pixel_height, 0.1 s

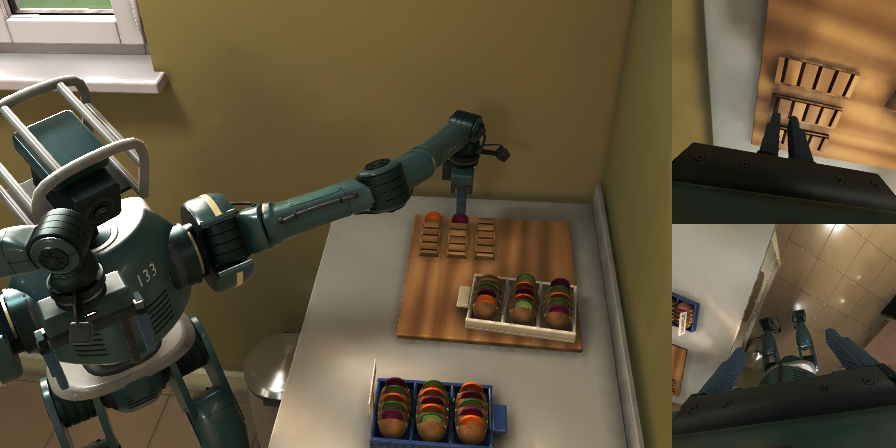R -364 759 701, 0 100 0, -86 0 -50, 110. L 214 1052 1391, -1 100 1, -18 1 -98, 12. Base. Camera 1136, -4 62 79, 100 7 0

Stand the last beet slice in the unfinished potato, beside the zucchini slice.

R105358377500500500500 L459208064500500500500 B500500500
